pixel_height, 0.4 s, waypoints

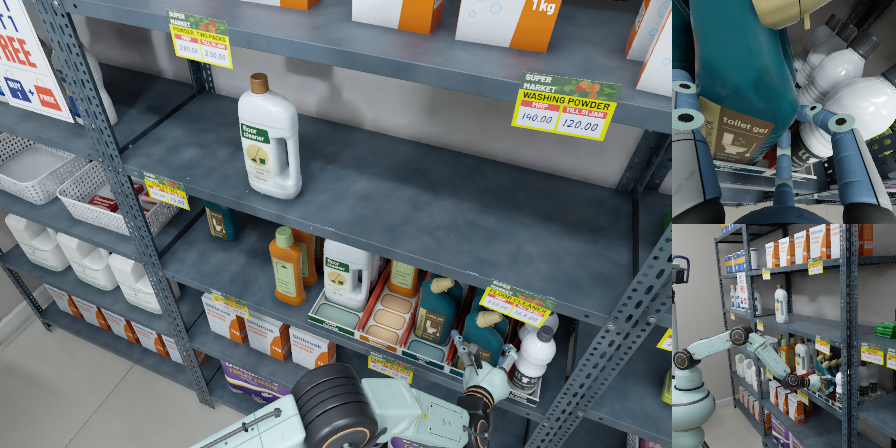R 365 960 588, 52 25 82, 85 0 -53, 78, tips 0 -103 136, 18 10 147, -16 9 145. Base. Camera 1071, 0 69 72, 100 0 0

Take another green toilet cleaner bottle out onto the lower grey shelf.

R498352111500500500483t500520510i500500500m494495501 B500500500
